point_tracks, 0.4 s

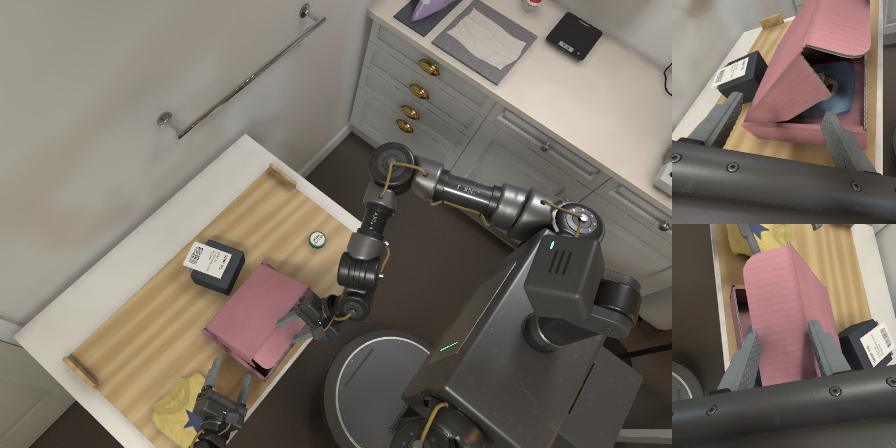R -113 259 1098, -77 44 47, -62 -71 -35, 50. L -250 355 1081, 11 -68 73, 66 59 46, 82. Base. Camera 2136, 11 -41 -91
0: (325.8, 312.2, 1.042)
1: (297.8, 337.9, 1.110)
2: (279.2, 320.0, 1.086)
10: (216.3, 420.5, 0.994)
11: (247.0, 379.9, 1.105)
12: (214.5, 361.0, 1.058)
base: (0.000, 0.000, 0.000)

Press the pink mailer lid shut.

0: (328.0, 316.9, 1.062)
1: (300.5, 341.9, 1.131)
2: (282.1, 324.4, 1.106)
10: (215.8, 421.1, 0.994)
11: (246.7, 380.4, 1.104)
12: (214.1, 361.5, 1.057)
